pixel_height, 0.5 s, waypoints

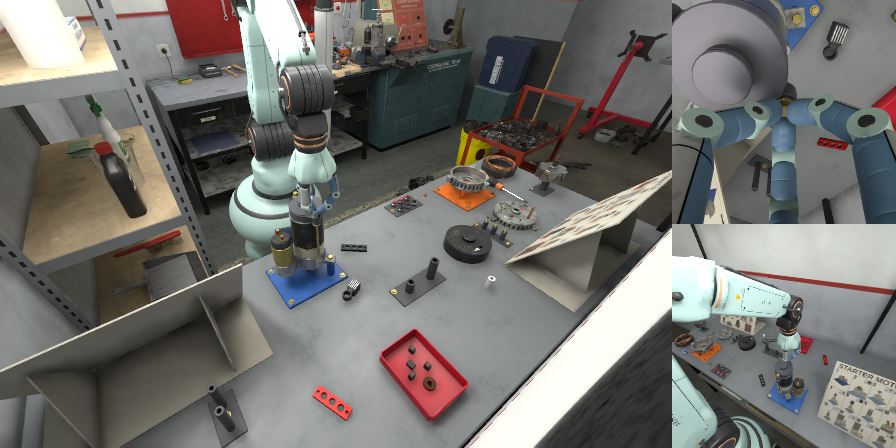R -50 401 522, 0 100 -1, 66 0 -75, 4, tips 0 -10 146, 9 6 143, -8 4 146. Base. Camera 658, -1 65 76, 100 1 0

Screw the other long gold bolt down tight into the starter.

R315210255500626500496t500504499i499501500m504497498
